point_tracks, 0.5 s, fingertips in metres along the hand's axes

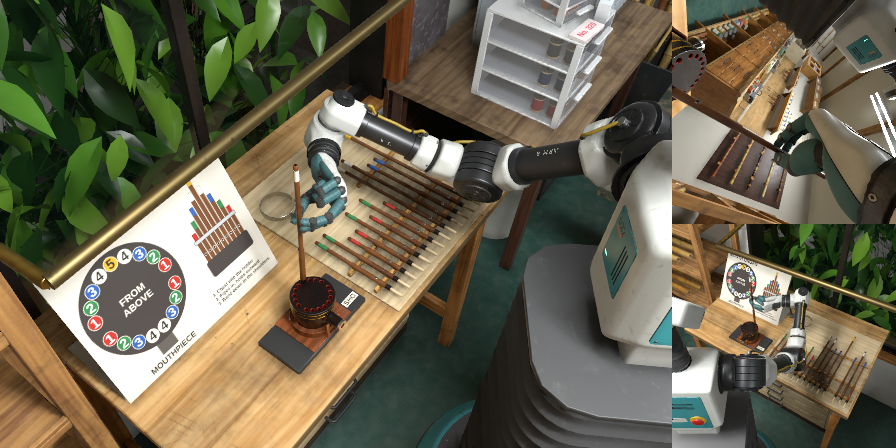R -61 -6 1122, -62 59 -51, 78 44 -44, 4, tips 15 38 125, 24 56 126, 6 57 125, -10 43 55, -22 42 51. Base. Camera 1136, 0 -65 -76
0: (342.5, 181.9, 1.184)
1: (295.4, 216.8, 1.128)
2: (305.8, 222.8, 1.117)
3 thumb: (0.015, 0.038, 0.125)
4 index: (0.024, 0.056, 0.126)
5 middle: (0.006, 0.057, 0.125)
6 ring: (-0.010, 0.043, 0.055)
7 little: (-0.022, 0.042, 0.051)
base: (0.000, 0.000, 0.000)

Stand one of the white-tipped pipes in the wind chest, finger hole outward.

0: (342.4, 182.4, 1.183)
1: (296.3, 218.0, 1.126)
2: (304.8, 223.0, 1.117)
3 thumb: (0.016, 0.052, 0.120)
4 index: (0.023, 0.049, 0.124)
5 middle: (0.005, 0.052, 0.122)
6 ring: (-0.010, 0.044, 0.055)
